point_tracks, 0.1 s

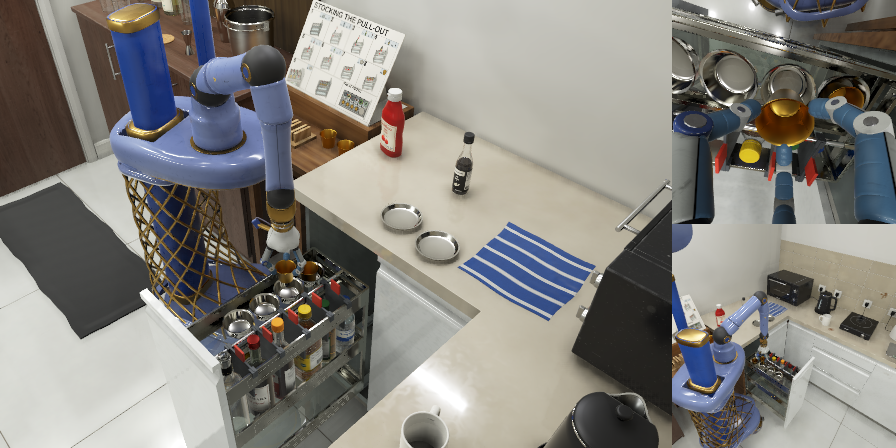R -141 117 1637, -1 76 65, 89 -30 36, 52, tips 0 -33 146, 30 17 146, -29 17 146. Base. Camera 1480, 1 -76 -65
0: (282.1, 232.9, 1.559)
1: (272.1, 269.4, 1.624)
2: (296.0, 261.1, 1.650)
3: (0.000, -0.033, 0.146)
4: (0.030, 0.017, 0.146)
5: (-0.029, 0.017, 0.146)
base: (0.000, 0.000, 0.000)

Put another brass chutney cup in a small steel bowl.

0: (282.6, 236.0, 1.568)
1: (275.2, 271.5, 1.636)
2: (294.2, 264.8, 1.656)
3: (0.000, -0.028, 0.145)
4: (0.023, 0.013, 0.144)
5: (-0.022, 0.013, 0.144)
